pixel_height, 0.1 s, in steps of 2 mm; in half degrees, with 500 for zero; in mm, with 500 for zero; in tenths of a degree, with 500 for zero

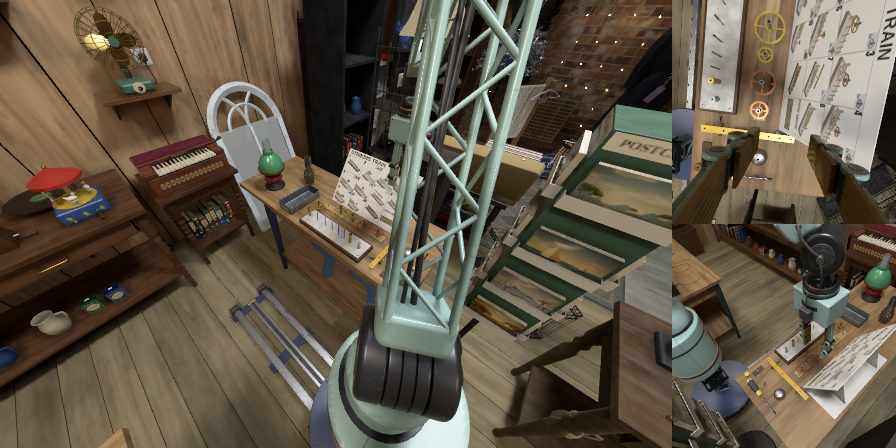R 251 501 783, 2 100 1, 67 -2 74, 68. Base. Camera 1598, 0 70 71, 100 0 0

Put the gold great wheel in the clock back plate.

R385177548499499502462 B500500500
